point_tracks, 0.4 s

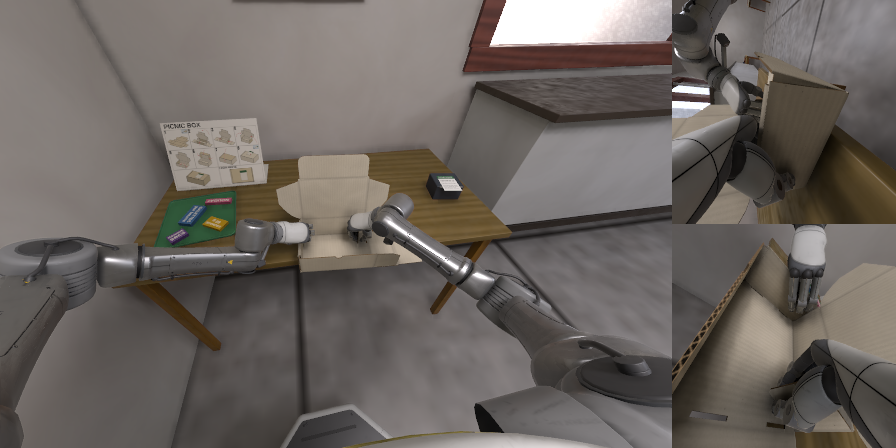R 86 54 839, 8 51 85, -96 -20 21, 0, tips 17 40 133, 23 54 133, 6 54 133, -11 55 130. L -129 43 809, -6 3 100, -100 6 -6, 4, tips 18 -44 132, 25 -63 135, 7 -64 134, -11 -65 130. Base. Head -11 44. Camera 1444, 0 -72 -70
0: (358.2, 220.7, 0.737)
1: (360.5, 238.0, 0.837)
2: (355.3, 236.9, 0.841)
3: (0.017, 0.040, 0.133)
4: (0.023, 0.054, 0.133)
5: (0.006, 0.054, 0.133)
6: (-0.011, 0.055, 0.130)
10: (295.5, 235.8, 0.689)
11: (296.1, 235.1, 0.808)
12: (302.6, 234.6, 0.810)
13: (0.018, -0.044, 0.132)
14: (0.025, -0.063, 0.135)
15: (0.007, -0.064, 0.134)
16: (-0.011, -0.065, 0.130)
base: (0.000, 0.000, 0.000)
head: (-0.187, 0.773)

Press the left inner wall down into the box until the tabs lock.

0: (358.5, 224.3, 0.749)
1: (361.2, 241.1, 0.849)
2: (356.1, 240.0, 0.853)
3: (0.019, 0.057, 0.127)
4: (0.023, 0.048, 0.130)
5: (0.006, 0.053, 0.133)
10: (296.3, 237.1, 0.695)
11: (297.2, 236.1, 0.814)
12: (302.8, 235.8, 0.815)
13: (0.015, -0.054, 0.127)
14: (0.024, -0.057, 0.133)
15: (0.006, -0.062, 0.133)
16: (-0.011, -0.064, 0.130)
